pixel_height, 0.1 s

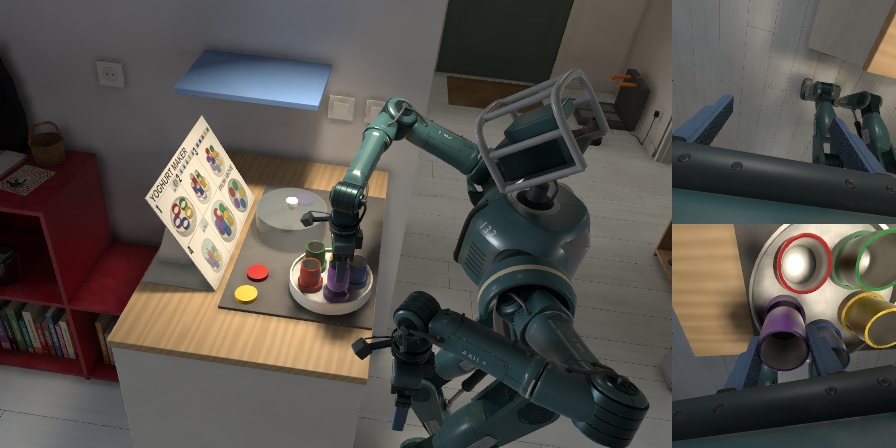R 78 940 1060, 0 100 0, -5 0 100, 49. L 181 888 669, 0 100 0, 13 0 99, 110. Base. Camera 1065, 4 60 80, 100 -7 0

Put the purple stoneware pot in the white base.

R337272115500500500489 L398395177 B500500500
